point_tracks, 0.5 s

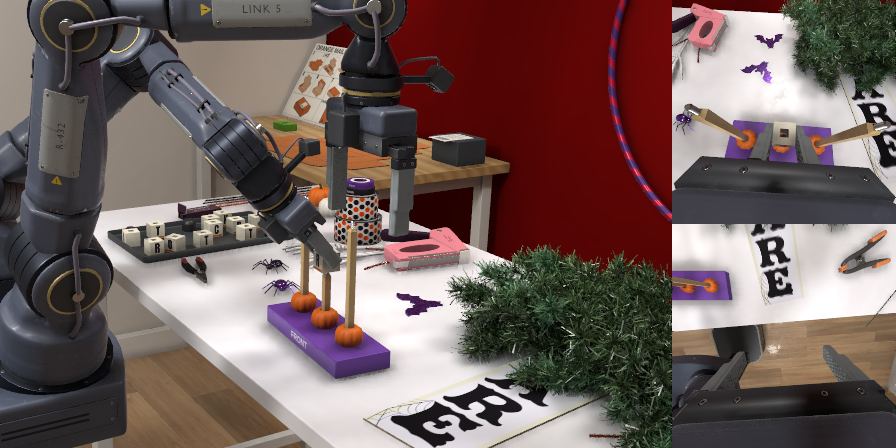R 34 -14 1032, -3 96 27, 54 25 -80, 110. L -15 47 1388, 55 66 51, 47 25 -85, 29. Base. Camera 571, 3 -96 -27
0: (369.8, 102.5, 0.999)
1: (334.0, 197.0, 1.084)
2: (400.6, 224.4, 0.980)
10: (278.7, 199.9, 1.327)
11: (333.0, 259.0, 1.367)
12: (317.8, 249.7, 1.409)
base: (0.000, 0.000, 0.000)

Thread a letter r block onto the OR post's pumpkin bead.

0: (369.9, 102.5, 0.999)
1: (334.3, 197.1, 1.085)
2: (400.9, 224.4, 0.980)
10: (278.1, 236.5, 1.342)
11: (330.8, 293.3, 1.384)
12: (317.6, 284.3, 1.421)
